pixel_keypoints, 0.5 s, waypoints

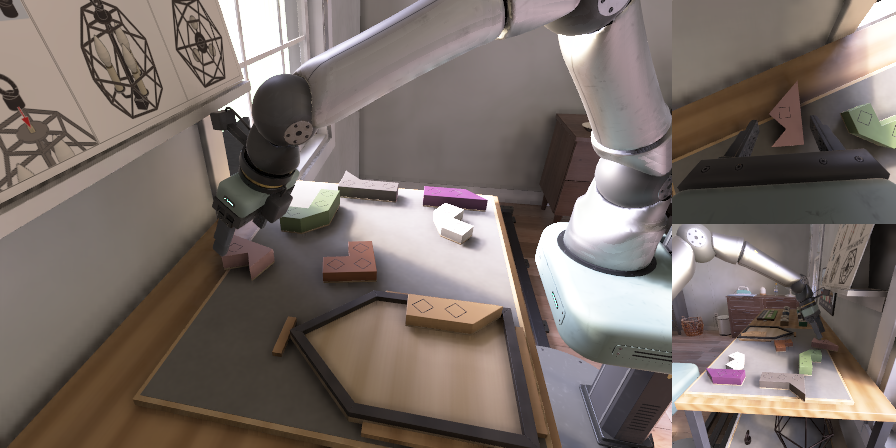R -141 12 588, -39 61 69, 53 -46 71, 73. Base. Camera 392, -2 -85 -53

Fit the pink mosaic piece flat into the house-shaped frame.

R419460562378559554419514550 B500500500
